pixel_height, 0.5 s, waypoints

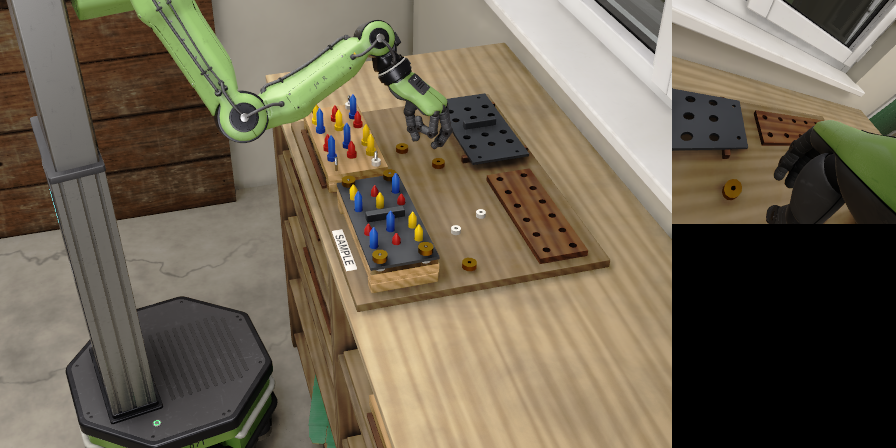R 142 951 1529, 0 100 0, 89 1 -46, 27, tips 15 25 124, 24 68 126, 6 68 126, -10 40 66. Base. Camera 1060, -2 60 80, 100 4 0

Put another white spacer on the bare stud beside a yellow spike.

R481194066500534499501t500500500i500500499m500501499r500500500 B500500500
